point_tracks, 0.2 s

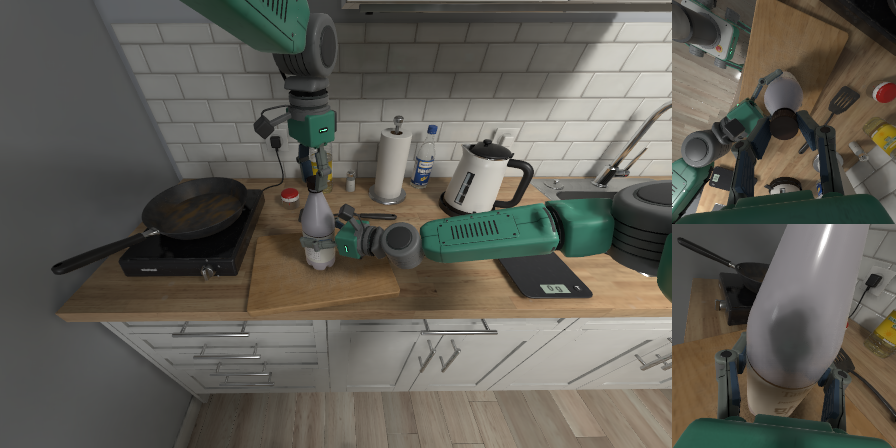R -51 19 582, -84 -11 53, 50 -56 66, 70. L -44 -88 484, 0 76 65, -64 -50 58, 32. Base. Head 0 40. Camera 675, 0 -76 -65
0: (357.8, 237.9, 0.518)
1: (302.9, 242.0, 0.552)
2: (323.6, 220.4, 0.612)
10: (309.1, 116.6, 0.406)
11: (305.9, 174.2, 0.499)
12: (321.1, 184.3, 0.468)
base: (0.000, 0.000, 0.000)
head: (0.001, 0.699)

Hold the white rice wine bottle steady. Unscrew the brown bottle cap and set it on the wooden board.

0: (357.9, 238.0, 0.519)
1: (303.6, 241.5, 0.554)
2: (323.2, 221.0, 0.611)
10: (308.8, 114.9, 0.405)
11: (305.4, 175.2, 0.491)
12: (320.7, 180.7, 0.474)
head: (0.003, 0.699)
